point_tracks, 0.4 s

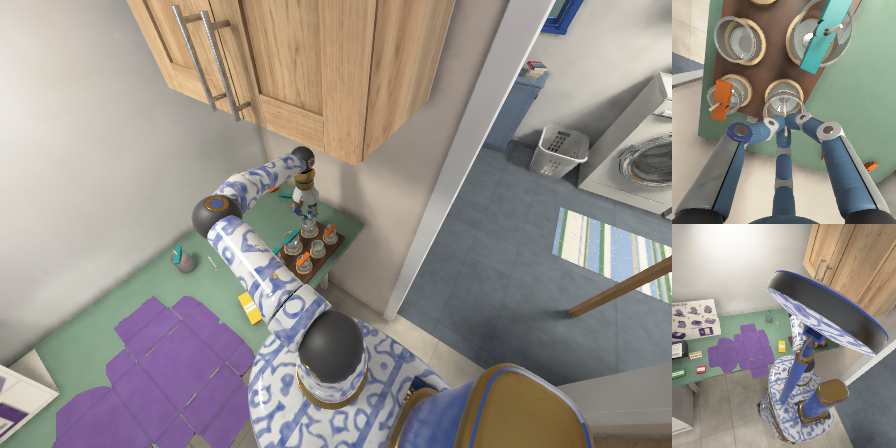R -105 -30 937, -2 66 75, -74 -51 43, 3, tips 0 -7 147, 9 5 147, -10 5 147. Base. Head -54 50. Camera 1593, 0 -64 -77
0: (304.8, 191.0, 0.846)
1: (309.3, 216.5, 0.932)
2: (305.1, 213.5, 0.942)
3: (0.000, -0.007, 0.147)
4: (0.009, 0.005, 0.147)
5: (-0.010, 0.005, 0.147)
base: (0.000, 0.000, 0.000)
head: (-0.942, 0.872)

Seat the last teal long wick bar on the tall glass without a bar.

0: (292.5, 189.5, 0.837)
1: (299.5, 218.4, 0.913)
2: (293.2, 209.4, 0.942)
3: (0.000, -0.026, 0.147)
4: (0.022, 0.013, 0.147)
5: (-0.024, 0.013, 0.147)
